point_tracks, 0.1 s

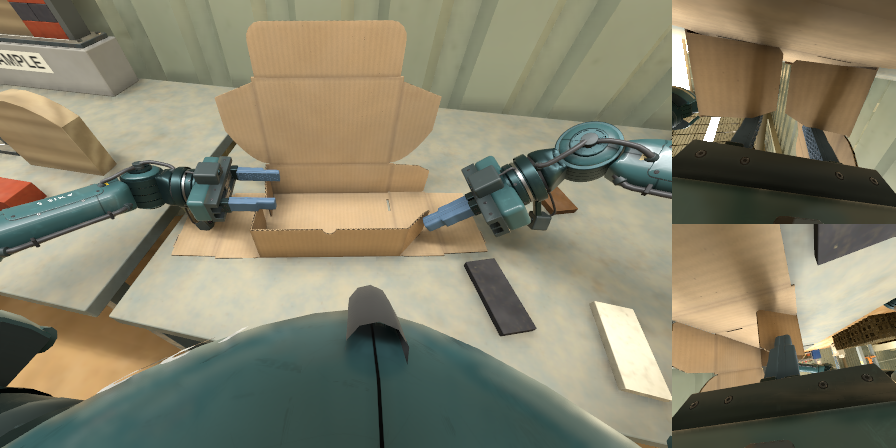R 160 -3 447, -76 42 49, 1 77 -64, 0. L -113 -61 469, 100 1 5, -2 -81 58, 55. Base. Head 6 51. Camera 1257, 0 -63 -78
0: (509.7, 185.8, 0.388)
1: (430.0, 216.6, 0.453)
2: (432.9, 225.8, 0.440)
10: (199.3, 186.7, 0.463)
11: (272.5, 172.8, 0.491)
12: (267.3, 204.8, 0.447)
base: (0.000, 0.000, 0.000)
head: (0.107, 0.891)

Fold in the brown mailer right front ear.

0: (487.3, 186.4, 0.419)
1: (411.4, 209.4, 0.472)
2: (413.7, 218.1, 0.459)
10: (202.2, 192.6, 0.473)
11: (274.0, 178.9, 0.504)
12: (268.7, 211.9, 0.457)
head: (0.107, 0.890)
